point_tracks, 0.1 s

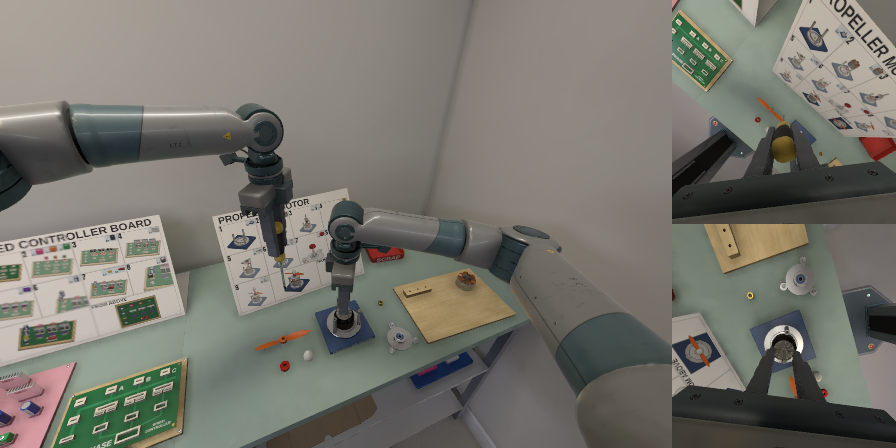R 22 208 690, 0 82 57, -15 56 -81, 32. L -132 49 594, 0 82 57, 27 -55 79, 29. Base. Camera 667, 0 -82 -57
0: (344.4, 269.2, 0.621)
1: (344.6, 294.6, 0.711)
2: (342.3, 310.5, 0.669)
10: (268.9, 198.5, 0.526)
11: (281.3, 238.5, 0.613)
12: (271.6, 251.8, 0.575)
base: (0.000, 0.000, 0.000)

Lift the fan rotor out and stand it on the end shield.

0: (344.5, 270.4, 0.624)
1: (344.7, 295.4, 0.713)
2: (342.3, 311.4, 0.671)
10: (268.8, 198.4, 0.525)
11: (280.3, 239.7, 0.609)
12: (272.7, 250.3, 0.578)
